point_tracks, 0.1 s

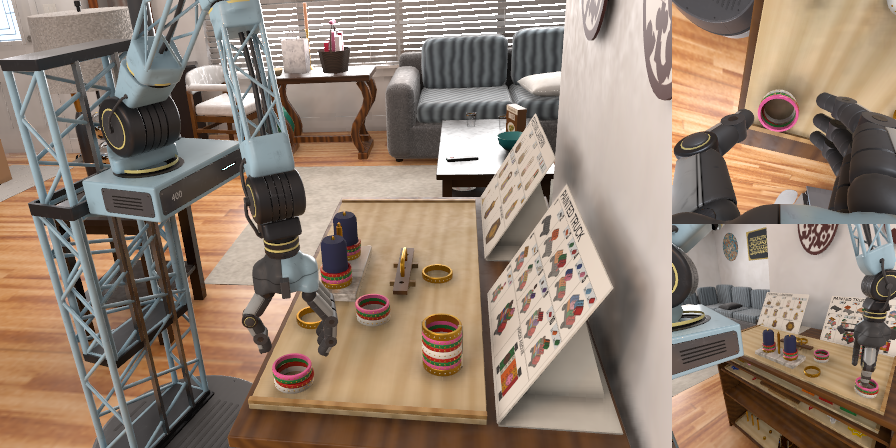R -76 207 1114, 8 91 40, 99 -10 4, 82, tips 0 -54 176, 30 51 178, 0 51 178, -30 51 178. Base. Camera 723, -7 -91 -40
0: (285.5, 279.2, 1.066)
1: (264.9, 340.5, 1.112)
2: (321.0, 334.2, 1.116)
3: (0.000, -0.054, 0.176)
4: (0.030, 0.051, 0.178)
5: (0.000, 0.051, 0.178)
6: (-0.030, 0.051, 0.178)
base: (0.000, 0.000, 0.000)

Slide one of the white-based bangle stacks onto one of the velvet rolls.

0: (283.6, 287.7, 1.060)
1: (263.2, 349.2, 1.105)
2: (319.2, 342.9, 1.109)
3: (0.000, -0.053, 0.176)
4: (0.030, 0.050, 0.178)
5: (0.000, 0.052, 0.178)
6: (-0.030, 0.052, 0.178)
